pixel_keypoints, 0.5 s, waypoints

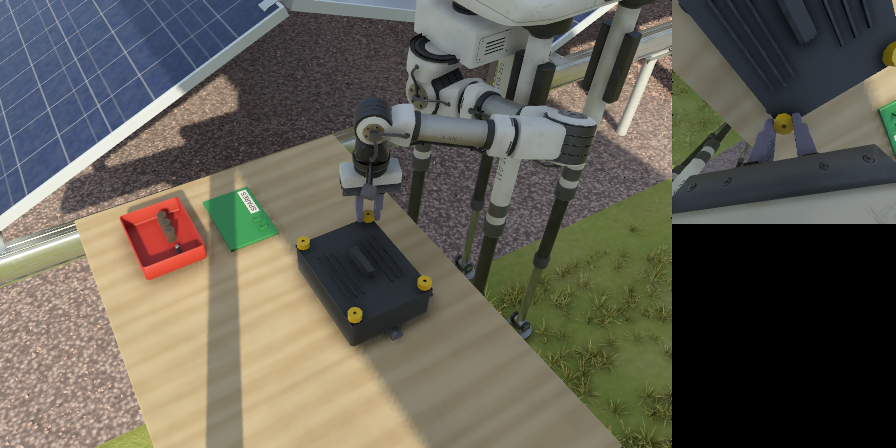R 64 -20 1195, 0 71 70, -99 10 -10, 24. Base. Camera 914, 0 -71 -70

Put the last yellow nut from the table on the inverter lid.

R533415500541497484522472516 B500500500
